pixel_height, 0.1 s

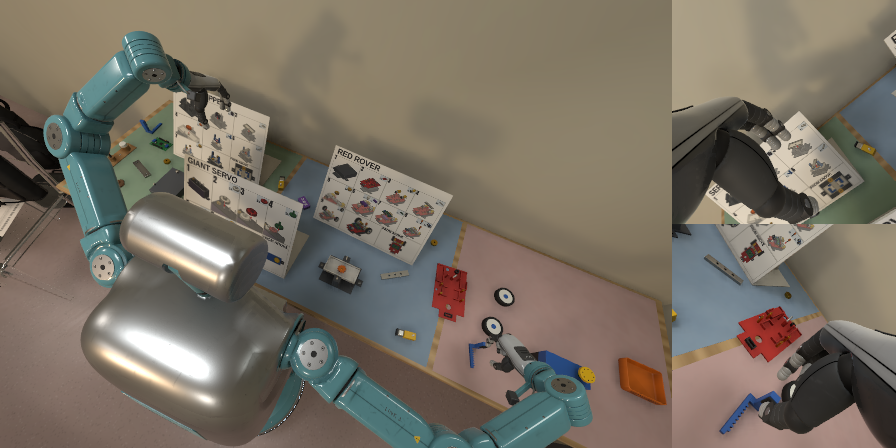R 509 816 89, -1 100 0, 3 0 100, 19, tips 15 23 124, 15 70 126, 6 43 75. L -280 526 639, 0 100 0, -38 0 -92, 69, tips 15 -5 124, 24 -88 126, 6 -88 125. Base. Camera 949, 8 86 51, 100 -9 0

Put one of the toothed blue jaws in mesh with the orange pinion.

R496347124500512499501t500500500i500500499m500500500 L214114423500500500501t500500500i500500500m500500500 B500500500
